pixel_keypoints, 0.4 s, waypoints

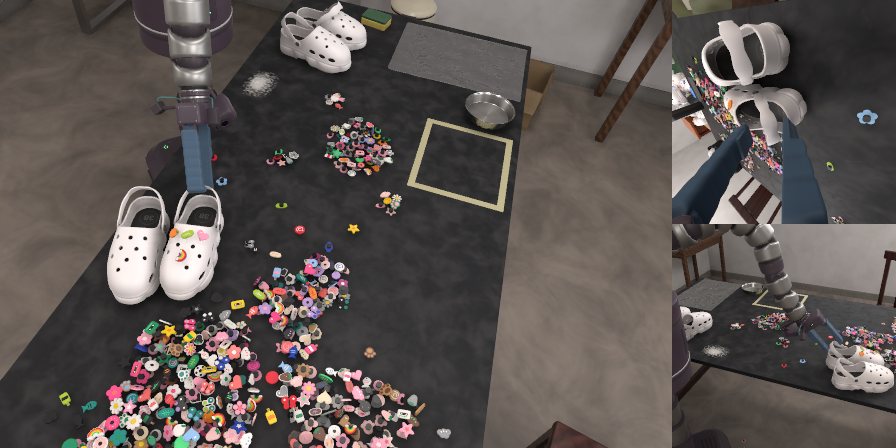R -300 -90 1184, 4 97 23, 2 -23 97, 55. Camera 1733, 9 -63 -77

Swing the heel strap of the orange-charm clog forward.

R359359464360446469370435470
